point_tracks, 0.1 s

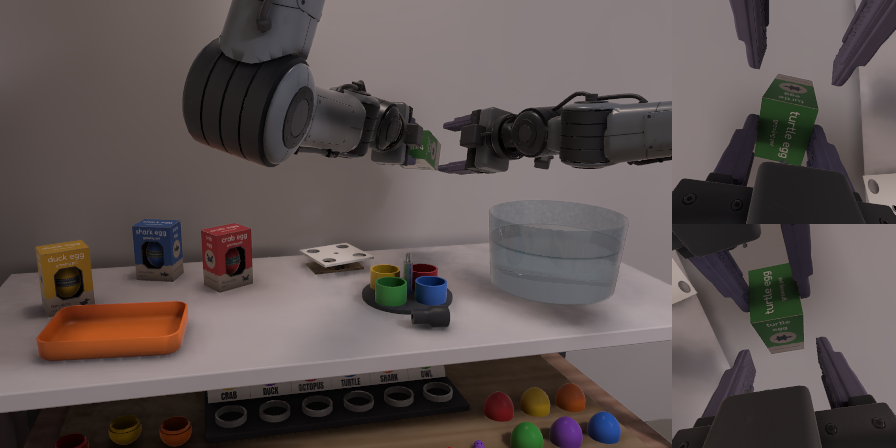R 199 -132 1065, -48 0 88, 13 -99 7, 64. L 125 -140 1071, 37 3 93, -10 100 1, 50. Base. Camera 371, 0 -97 -25
0: (499.2, 138.2, 0.959)
1: (447.1, 170.5, 1.061)
2: (452.9, 123.1, 1.068)
10: (386.8, 130.9, 0.960)
11: (405.0, 162.5, 1.072)
12: (408.9, 122.4, 1.071)
base: (0.000, 0.000, 0.000)

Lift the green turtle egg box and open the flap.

0: (497.0, 138.6, 0.963)
1: (445.3, 170.8, 1.065)
2: (451.0, 123.5, 1.071)
10: (386.8, 130.9, 0.960)
11: (405.0, 161.9, 1.071)
12: (408.8, 123.0, 1.071)
